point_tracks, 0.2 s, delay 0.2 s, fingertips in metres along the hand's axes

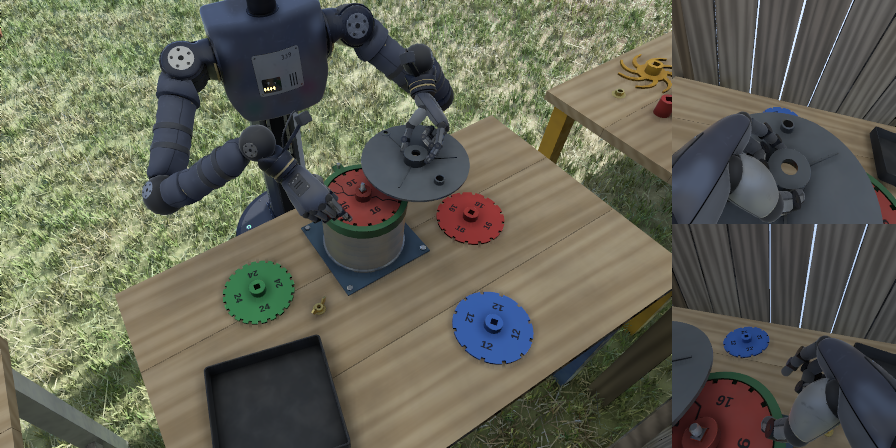R 9 -36 1019, 58 35 74, 42 64 -64, 35, tips 15 12 125, 15 81 126, 7 44 74, -10 40 66, -21 40 59. L 185 -164 1084, -43 89 17, -79 -46 40, 30, tips 15 -17 124, 15 -78 125, 6 -45 63, -10 -42 56, -22 -42 51. Base. Camera 1022, -6 -62 -79
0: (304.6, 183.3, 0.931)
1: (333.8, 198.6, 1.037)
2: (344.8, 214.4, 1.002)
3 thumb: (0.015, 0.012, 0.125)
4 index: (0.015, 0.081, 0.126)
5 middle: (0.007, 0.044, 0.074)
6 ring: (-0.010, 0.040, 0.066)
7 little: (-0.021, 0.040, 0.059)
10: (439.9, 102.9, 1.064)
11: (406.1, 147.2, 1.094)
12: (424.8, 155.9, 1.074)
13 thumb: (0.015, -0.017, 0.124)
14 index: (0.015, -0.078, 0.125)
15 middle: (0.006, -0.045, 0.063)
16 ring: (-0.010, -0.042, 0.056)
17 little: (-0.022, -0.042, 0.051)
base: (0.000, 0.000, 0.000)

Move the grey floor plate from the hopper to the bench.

0: (316.2, 158.7, 0.982)
1: (352.3, 173.9, 1.074)
2: (357.6, 191.0, 1.039)
4 index: (0.016, 0.081, 0.126)
6 ring: (-0.010, 0.040, 0.065)
10: (475.6, 89.3, 1.082)
11: (447.2, 136.1, 1.107)
12: (460.9, 141.1, 1.094)
13 thumb: (0.020, -0.050, 0.114)
14 index: (0.019, -0.045, 0.116)
16 ring: (-0.011, -0.042, 0.057)
17 little: (-0.021, -0.041, 0.051)
